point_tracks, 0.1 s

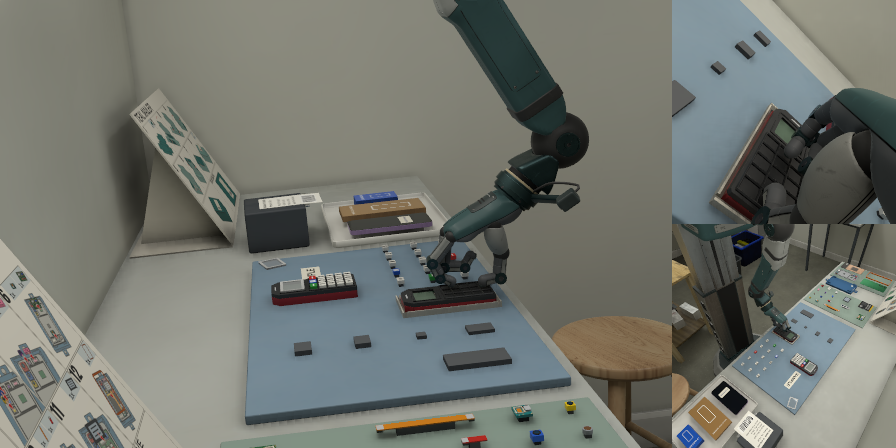R 180 89 1199, -4 97 26, -100 -2 -7, 17, tips 17 25 106, 17 70 108, 6 43 74. Camera 1249, -9 -96 -26
0: (472.6, 202.6, 1.168)
1: (478.8, 287.6, 1.200)
2: (452.5, 287.2, 1.197)
3: (0.017, 0.025, 0.106)
4: (0.017, 0.070, 0.108)
5: (0.006, 0.043, 0.074)

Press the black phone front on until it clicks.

0: (472.5, 204.4, 1.170)
1: (478.7, 289.2, 1.202)
2: (452.5, 288.7, 1.200)
4: (0.017, 0.069, 0.108)
